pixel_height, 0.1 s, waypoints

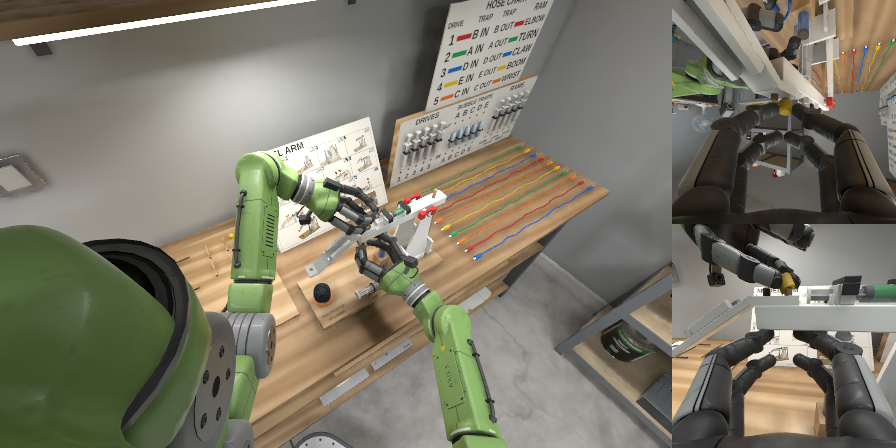R 75 586 450, -62 -8 78, 79 -1 62, 20, tips 18 -18 147, 18 18 147, -18 18 147, -18 -18 146. L 74 495 457, 87 49 0, 0 1 100, 12, tips 18 15 146, 18 -13 146, -18 -8 144, -18 8 144. Base. Head 29 49. Camera 763, 0 75 66, 100 0 0

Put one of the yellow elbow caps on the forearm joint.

R366243177500500500499t500500500i500500500m500500500r500500500 L369215268500500504488t501496498i500507498m500500501r500500500 B500500500 E501500
